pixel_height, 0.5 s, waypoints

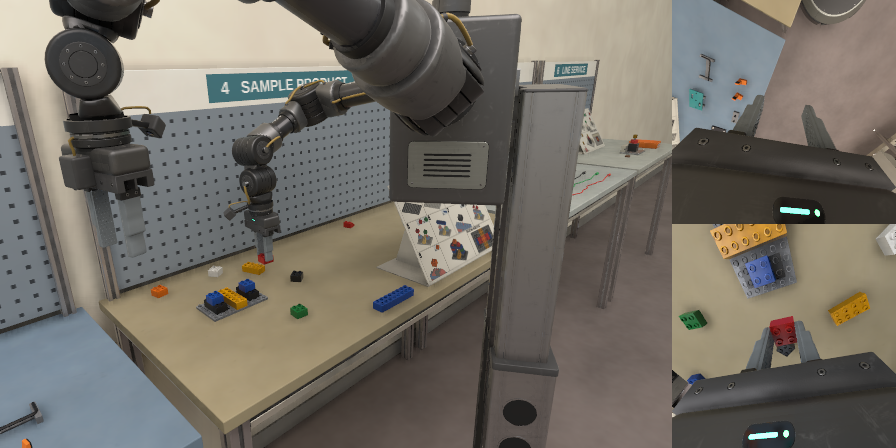R -209 475 1145, 1 100 0, -64 0 77, 31. L -275 195 527, 0 100 0, 83 0 -56, 54. Base. Camera 575, -1 32 95, 100 3 0

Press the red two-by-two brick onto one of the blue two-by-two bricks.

R243268085500492500470 L120240380500500500500 B500500500
